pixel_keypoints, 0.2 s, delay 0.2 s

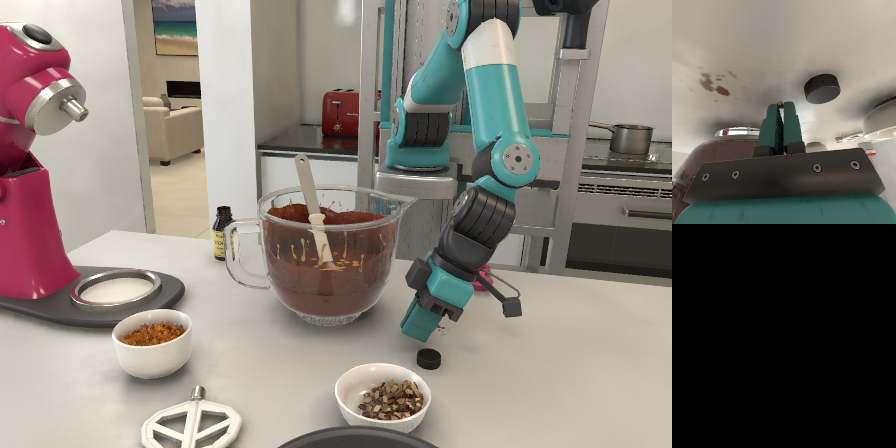R 116 150 765, -44 85 28, 1 32 -95, 5. Camera 418, 1 -95 -32

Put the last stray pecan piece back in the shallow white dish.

R621532492578629495581644489
